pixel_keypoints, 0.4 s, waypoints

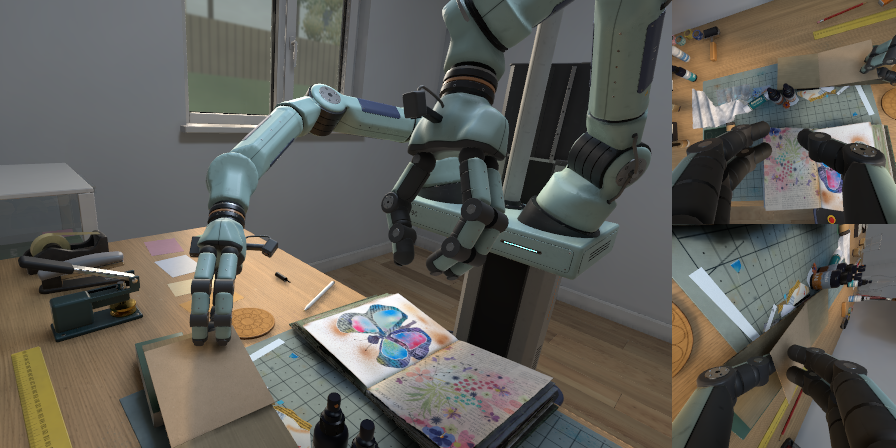R -171 152 531, 6 83 -55, 15 -55 -82, 8, tips 0 -17 177, 15 14 177, -15 14 178. L 100 32 422, -27 96 -6, -62 -12 78, 34, tips 0 29 177, 15 -27 178, -15 -27 178. Camera 382, 8 -95 -30

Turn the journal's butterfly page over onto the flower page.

R375465493369582543365571519t500494500i500507501m500506500 L615388500569534504611548496t500500500i500500500m500500500
